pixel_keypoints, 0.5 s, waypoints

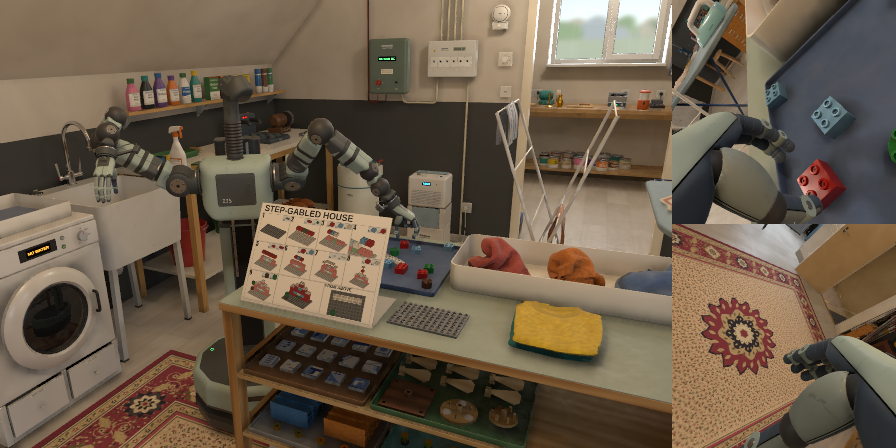R -698 -91 1635, 2 95 31, 11 31 -94, 81, tips 13 -10 103, 18 89 104, 3 90 105, -11 90 102. L 256 41 1927, 2 94 33, -99 -3 13, 44, tips 13 -11 105, 20 -68 105, 5 -68 105, -8 -34 55. Base. Camera 701, -2 -95 -31

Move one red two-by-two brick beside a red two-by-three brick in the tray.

R270398500281449500271462500 L568479506557525506577525504t500500500i500500500m500500500r500500500 B500500500
